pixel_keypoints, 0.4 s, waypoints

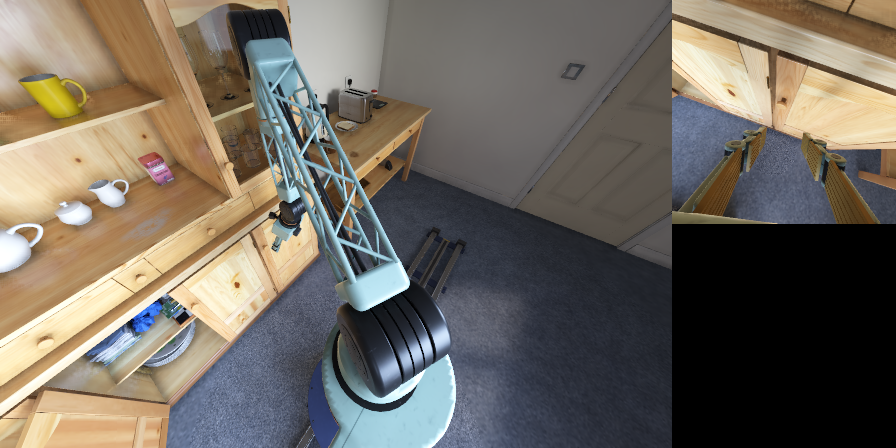R -275 91 1113, -35 46 81, 43 -69 58, 70. Camera 1584, 0 -67 -74

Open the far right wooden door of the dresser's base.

R440522498429541504442524500
